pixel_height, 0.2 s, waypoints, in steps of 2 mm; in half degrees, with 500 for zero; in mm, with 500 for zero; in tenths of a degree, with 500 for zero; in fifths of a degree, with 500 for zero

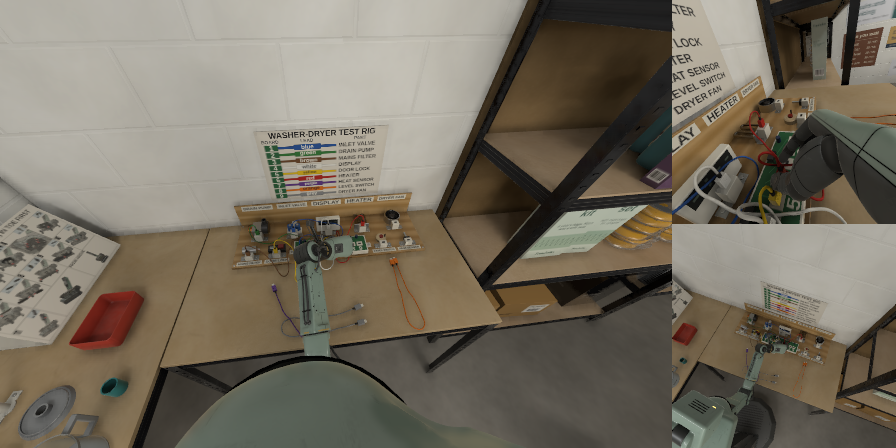R 11 733 611, -8 72 69, 100 3 9, 9, tips 19 36 149, 21 76 150, 8 53 89, -13 48 80. Base. Head -17 46. Camera 1627, 0 72 70, 100 0 0

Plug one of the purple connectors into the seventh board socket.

R338242449500500500501t501500500i500500500m500500500r500500500 B500500500
